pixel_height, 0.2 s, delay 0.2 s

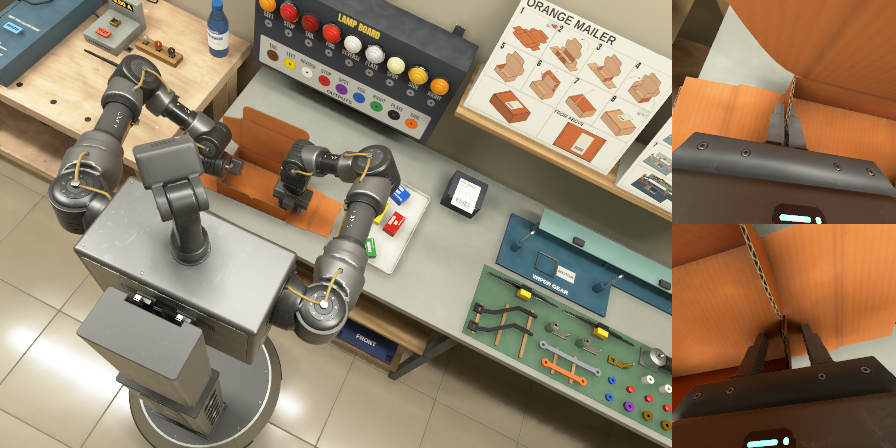R 104 1350 746, 1 100 5, 93 0 -36, 48. L -85 1338 893, 22 78 59, 94 0 -35, 2. Base. Camera 1369, 16 88 46, 98 -18 0

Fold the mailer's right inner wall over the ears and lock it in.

R293201089504501503500 L233162020502500500498 B500500500
